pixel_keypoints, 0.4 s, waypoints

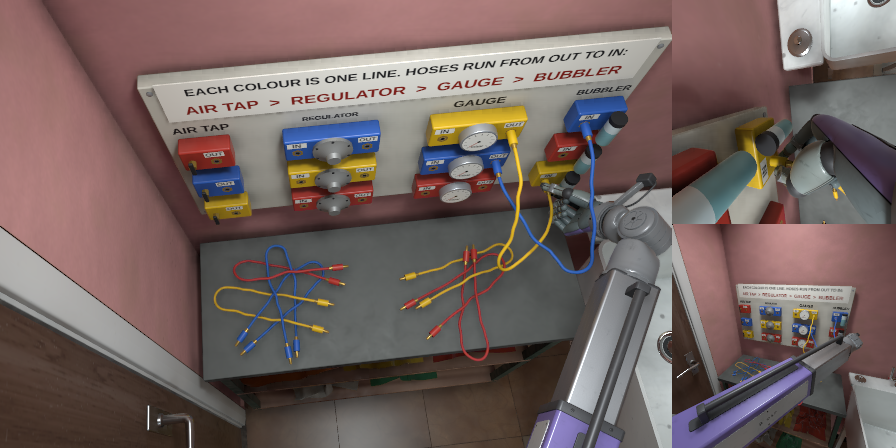R 418 -71 1163, -68 -55 48, 34 34 88, 0, tips 12 41 121, 16 63 122, 7 33 70, -8 29 64, -17 31 57. Base. Camera 1277, 0 -40 -92

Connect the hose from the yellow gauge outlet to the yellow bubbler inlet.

R764494501709441499710448503t503486501i500505501m499503513r499501509l500501513 B500500500
